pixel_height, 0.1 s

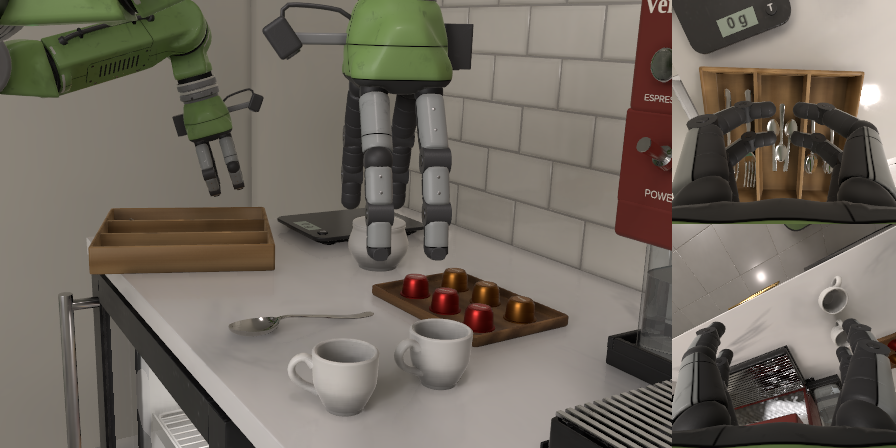R 41 127 558, 0 100 0, -10 0 99, 126, tips 18 -74 147, 18 74 147, -18 74 147, -18 -74 147. L -161 247 1206, 27 96 5, 15 0 -99, 16, tips 18 16 130, 18 -16 130, -18 -16 130, -18 16 131. Camera 340, 1 24 97, 100 -2 0

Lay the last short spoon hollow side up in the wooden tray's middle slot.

R387212212 L215169129500500500501t500500500i500500500m500500500r500500500
